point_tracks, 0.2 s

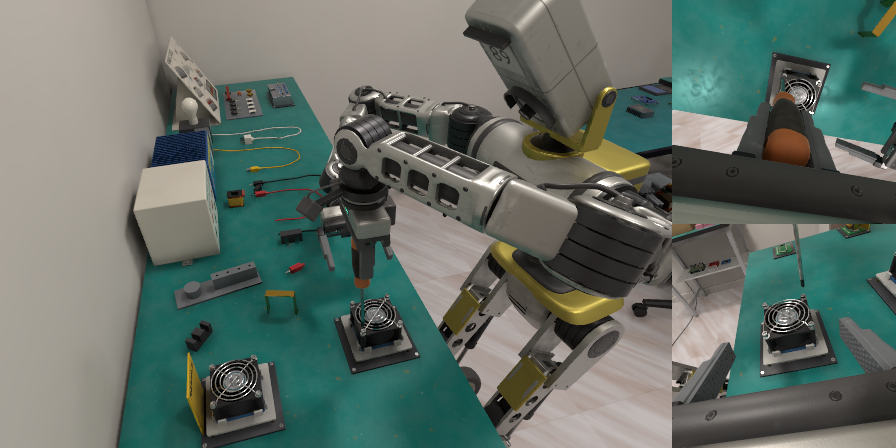R 49 69 863, 24 83 -50, -97 18 -18, 110. L 43 63 682, 3 81 59, -22 -57 79, 29. Base. Camera 694, -3 -80 -59
0: (344.0, 208.9, 0.924)
1: (389.8, 251.3, 0.875)
2: (327.8, 263.6, 0.852)
10: (362.3, 198.9, 0.611)
11: (358.0, 252.8, 0.702)
12: (366.3, 272.8, 0.662)
base: (0.000, 0.000, 0.000)

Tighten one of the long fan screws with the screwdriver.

0: (344.0, 208.8, 0.924)
1: (389.8, 251.2, 0.875)
2: (327.8, 263.6, 0.852)
10: (362.1, 199.6, 0.612)
11: (357.8, 259.8, 0.689)
12: (366.3, 266.2, 0.676)
